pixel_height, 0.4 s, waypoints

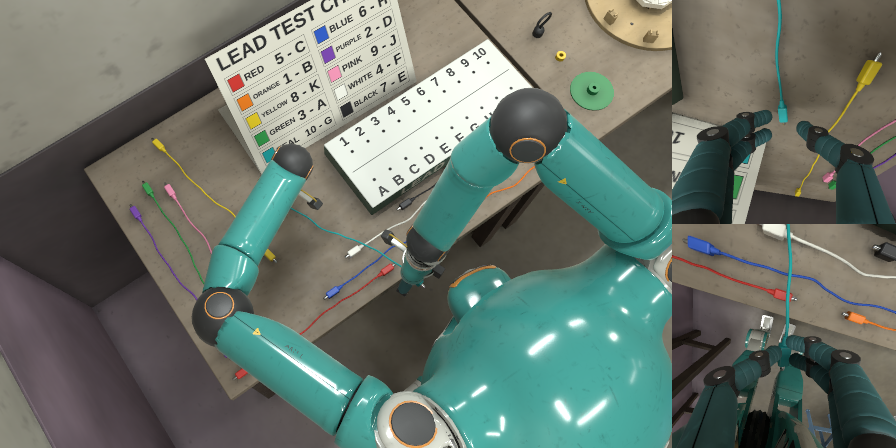R 146 1264 317, 0 100 0, 57 0 82, 5, tips 0 -11 143, 12 10 145, -12 13 146. L -123 1285 495, -18 98 13, -61 -1 -79, 26, tips 0 23 146, 12 -21 147, -12 -21 147. Base. Camera 1351, 0 95 32, 100 0 0

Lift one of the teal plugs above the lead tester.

R413275087500500500495t500515492i500488495m500485494 L281193064500500500501t500501500i500500500m500500500
